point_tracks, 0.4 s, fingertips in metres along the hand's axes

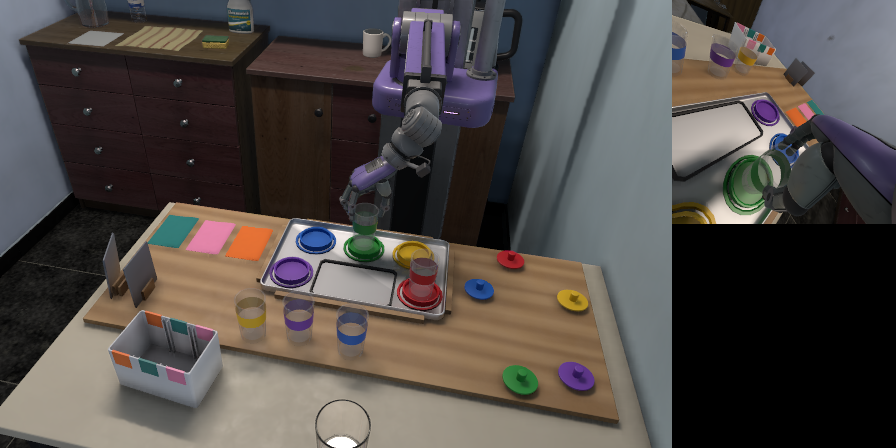R 67 -25 1204, -3 80 60, -99 8 -15, 52, tips 16 13 122, 23 80 123, 6 79 123, -8 28 64, -16 31 56. Base. Camera 1662, 2 -80 -60
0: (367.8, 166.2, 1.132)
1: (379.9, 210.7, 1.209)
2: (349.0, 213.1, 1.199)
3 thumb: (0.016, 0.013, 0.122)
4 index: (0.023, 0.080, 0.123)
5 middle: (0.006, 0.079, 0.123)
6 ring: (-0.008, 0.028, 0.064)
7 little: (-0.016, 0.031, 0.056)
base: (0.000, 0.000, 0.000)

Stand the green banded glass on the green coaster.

0: (367.7, 169.3, 1.137)
1: (376.6, 213.8, 1.213)
2: (352.2, 215.6, 1.205)
3 thumb: (0.015, 0.027, 0.119)
4 index: (0.024, 0.075, 0.123)
5 middle: (0.006, 0.069, 0.121)
6 ring: (-0.008, 0.028, 0.063)
7 little: (-0.016, 0.031, 0.057)
